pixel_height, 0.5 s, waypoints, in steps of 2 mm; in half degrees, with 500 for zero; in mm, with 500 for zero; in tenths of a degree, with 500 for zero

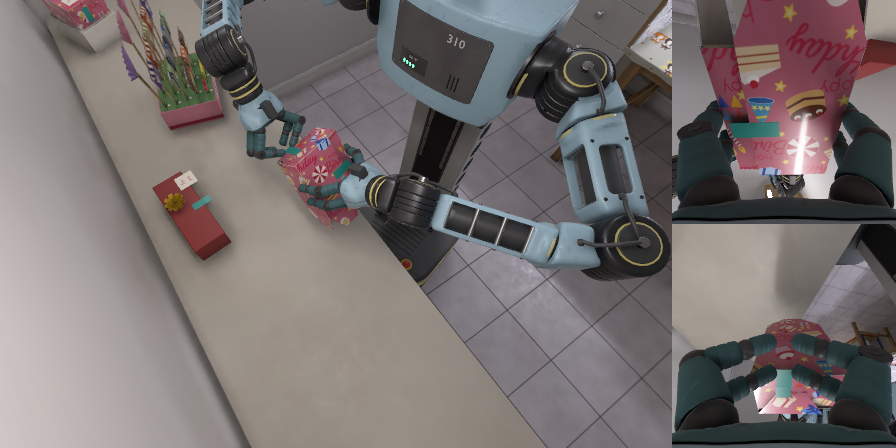R -115 624 463, 41 84 -35, 66 -1 75, 12, tips 19 -14 109, 19 14 109, -19 15 110, -19 -15 110. L -26 627 409, -64 50 58, -67 0 -75, 111, tips 19 61 131, 19 -67 130, -19 -66 131, -19 61 131. Base. Camera 1680, -2 90 43, 100 2 0

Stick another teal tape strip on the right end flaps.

R286150529500500500501t500500499i500500500m500497498r500503499 L328174527500500500485t500475504i499535506m499537505r499468503 B500500500
